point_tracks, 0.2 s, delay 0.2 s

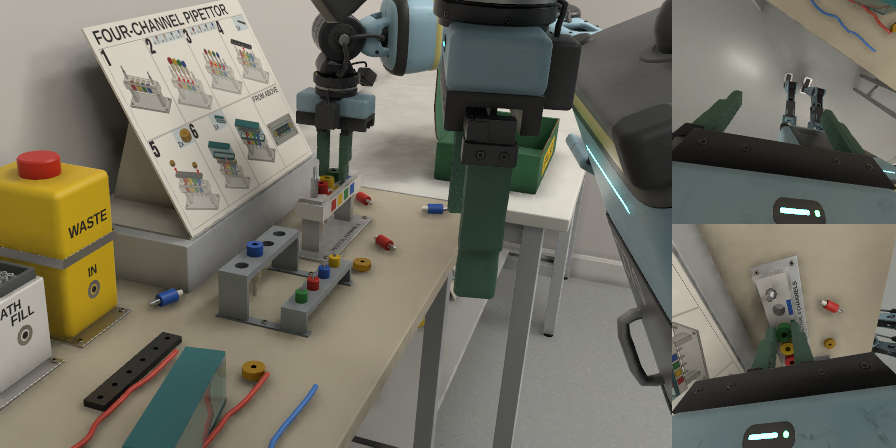R -3 -84 1243, -3 92 39, 93 16 -32, 21. L 78 3 467, -4 92 38, 10 -37 92, 110. Base. Camera 502, 4 -92 -38
0: (335.1, 93.0, 1.197)
1: (320.6, 167.1, 1.250)
2: (345.1, 170.8, 1.237)
10: (492.3, 18.9, 0.422)
11: (463.8, 191.1, 0.527)
12: (475.4, 277.1, 0.407)
base: (0.000, 0.000, 0.000)

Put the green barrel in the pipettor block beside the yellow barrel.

0: (334.7, 95.2, 1.197)
1: (315.0, 168.3, 1.253)
2: (349.8, 173.7, 1.235)
10: (491.2, 18.3, 0.422)
11: (463.0, 190.5, 0.527)
12: (474.3, 276.4, 0.407)
